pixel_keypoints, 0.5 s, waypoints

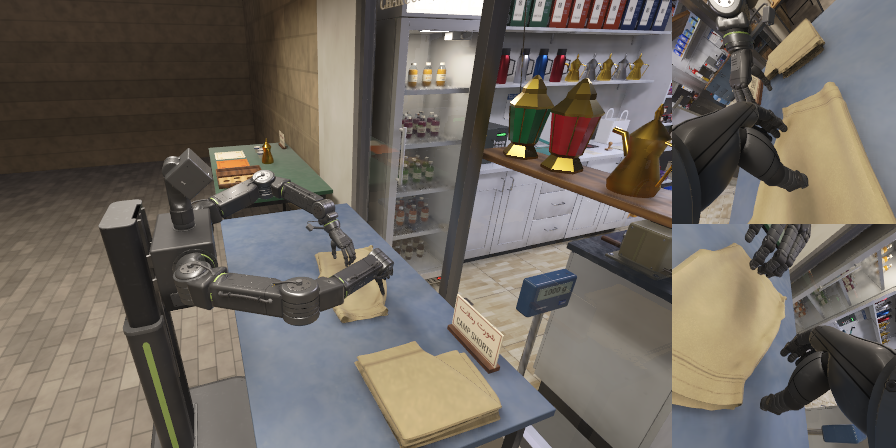R 159 209 1233, 23 82 52, 6 -55 83, 58, tips 12 4 105, 18 75 106, 3 75 105, -10 75 102, -23 77 91. L 19 134 1344, 7 90 43, -64 -29 71, 60, tips 12 -3 105, 18 -76 106, 3 -75 105, -11 -76 102, -23 -77 91. Base. Camera 835, 0 -90 -43

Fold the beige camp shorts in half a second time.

R536565500545617496539590504t500500500i500500500m500500500r500500500l500500499 L502552420499584436510606419t500500500i500501500m500500500r500500500l500500500
